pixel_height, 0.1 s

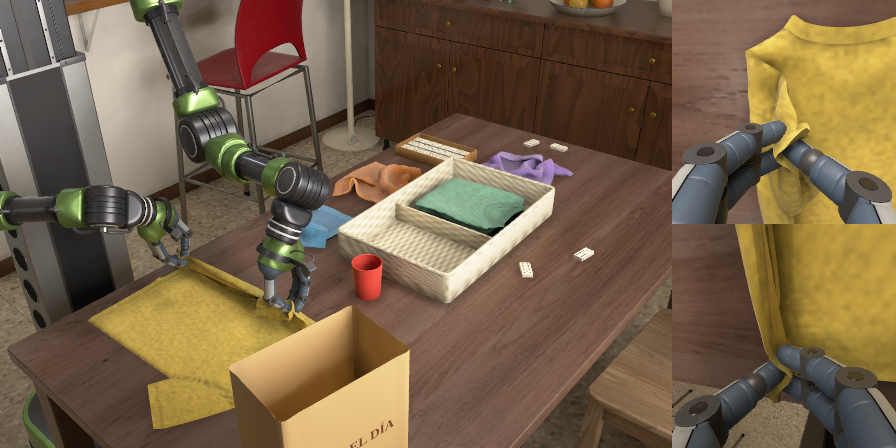R -366 818 1266, 23 94 25, -63 34 -70, 0, tips 0 -8 146, 12 3 148, -12 3 147. L -118 800 1063, 7 100 4, -75 8 -66, 0, tips 0 7 146, 12 -6 147, -12 -6 147. Base. Camera 864, -2 51 86, 100 4 0

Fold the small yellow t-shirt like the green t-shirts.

R175260042505500496500t500531480i500473484m500475484 L281311058502511499500t500468478i500526485m500525485 B500500500
